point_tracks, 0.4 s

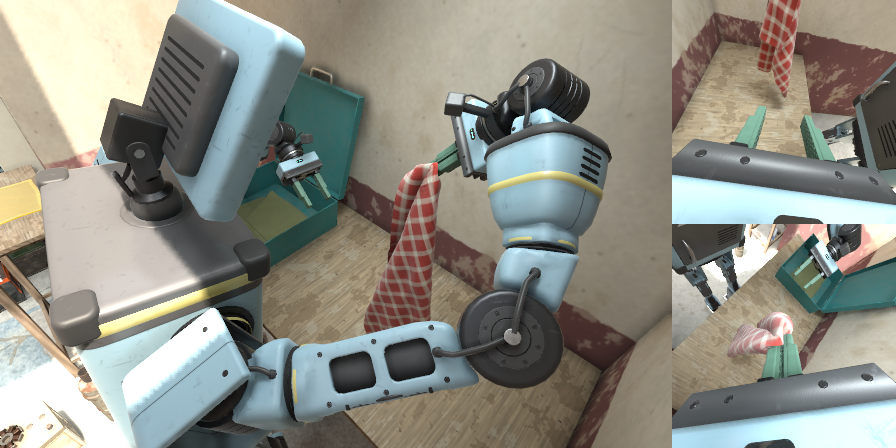R 176 -98 630, -46 32 83, -8 -94 32, 2. L -49 -65 934, 50 85 -15, -80 39 -46, 49. Base. Camera 924, 2 -75 -66
0: (490.1, 131.4, 0.530)
1: (435.6, 173.2, 0.626)
2: (433.5, 162.0, 0.633)
10: (294.2, 160.2, 0.951)
11: (305.2, 202.9, 0.918)
12: (327.0, 193.4, 0.950)
base: (0.000, 0.000, 0.000)

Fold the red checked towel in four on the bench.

0: (492.3, 131.5, 0.530)
1: (438.0, 172.8, 0.627)
2: (433.9, 162.6, 0.631)
10: (294.1, 160.2, 0.951)
11: (305.2, 202.9, 0.918)
12: (327.0, 193.4, 0.950)
